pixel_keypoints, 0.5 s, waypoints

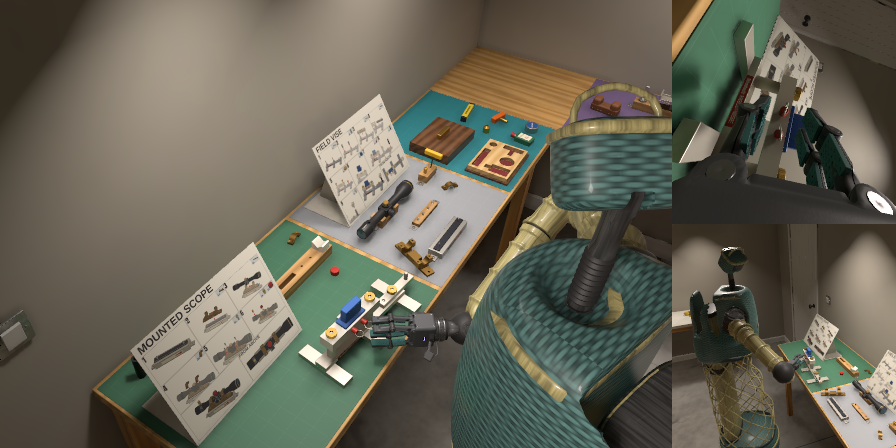R 110 282 1561, -100 3 -6, 2 -74 -68, 44. Base. Camera 1347, 1 -75 -66

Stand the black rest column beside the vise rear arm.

R606611495561630507560602505 B500500500
